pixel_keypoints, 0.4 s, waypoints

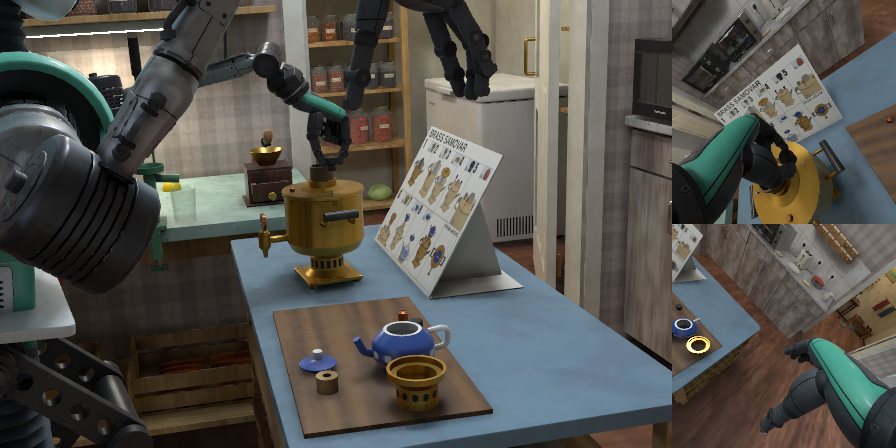R 69 -123 746, 6 96 26, 90 -16 39, 96, tips 15 -12 123, 21 106 124, 4 106 125, -13 107 122, -28 104 102. L -9 -127 1558, 6 96 26, -95 14 -27, 10, tips 15 -30 124, 15 -64 126, 7 -45 62, -10 -42 56, -22 -42 51. Base. Camera 546, -5 -96 -26

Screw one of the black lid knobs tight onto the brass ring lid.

R568118500 L490310501489404501500403500t500492498i501508497m500500500r500500500l501500500 B500500500
